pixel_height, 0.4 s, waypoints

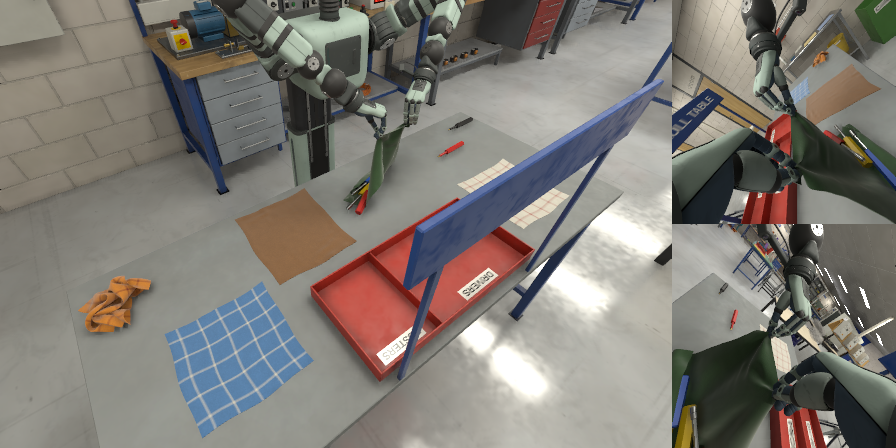R 114 534 888, 18 98 1, 98 -18 7, 0, tips 12 43 103, 15 51 106, 3 34 103, -11 38 102. L 216 537 961, -8 98 -16, 42 18 89, 0, tips 13 -36 105, 16 -46 106, 2 -38 106, -10 -39 103. Base. Camera 770, -1 72 69, 100 1 0

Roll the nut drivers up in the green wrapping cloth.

R376132235500500500500t504525487i501480492m501496497r500500500 L407120232500500500501t504472485i500518492m503508495
